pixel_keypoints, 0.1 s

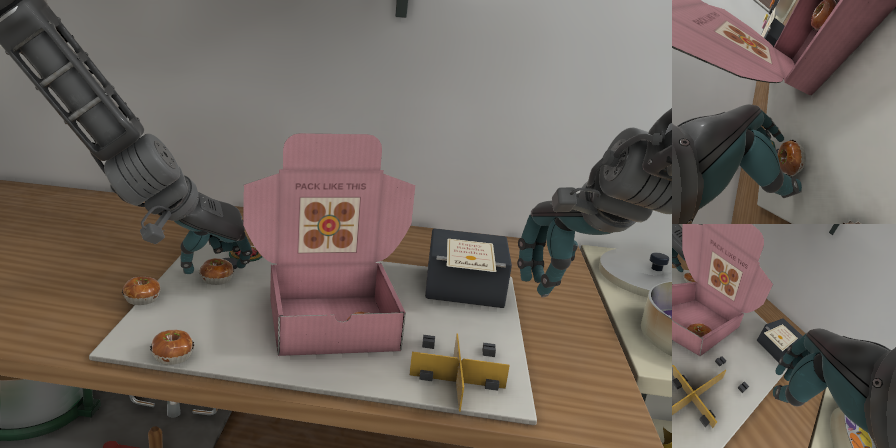R 254 68 846, -12 88 46, -16 -48 86, 16, tips 15 31 124, 24 62 125, 6 62 125, -10 40 66. L -186 62 1046, -19 67 71, -94 9 -33, 43, tips 15 -7 124, 15 -87 126, 6 -43 74, -10 -40 66. Base. Camera 497, 5 -92 -38

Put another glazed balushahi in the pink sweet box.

R727451500t500500500i500500500m500500500r500500499 L385485502358568501402560503t500500500i500500500m500500500r500500500 B500500500
